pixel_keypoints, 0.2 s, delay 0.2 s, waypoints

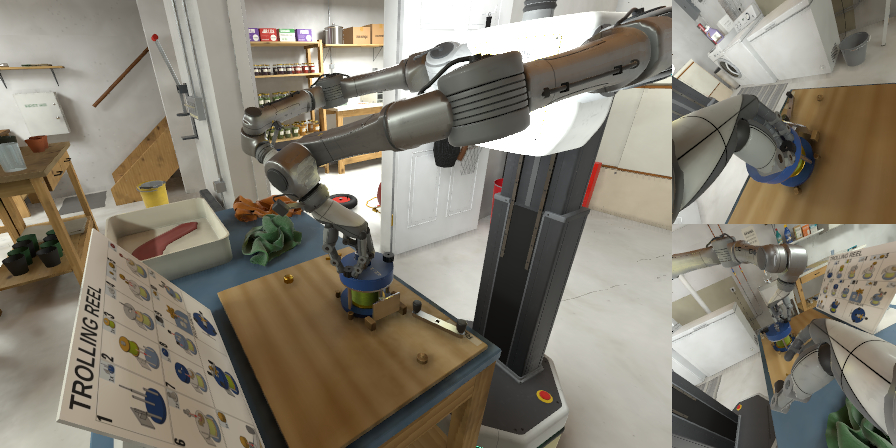R -84 -123 940, 84 51 18, -6 43 -90, 21, tips 15 24 122, 17 77 124, 7 47 80, -11 43 71. L 26 91 665, 5 90 43, -98 -3 18, 15, tips 16 -35 134, 27 -66 136, 6 -66 135, -11 -47 60. Base. Camera 498, -4 -90 -43

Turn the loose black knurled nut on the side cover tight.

R435403500472433500470439500t500500500i500500500m500500500r500501500 L509485499507563500516565499t505470488i496515494m499514493r500500500 B500500500
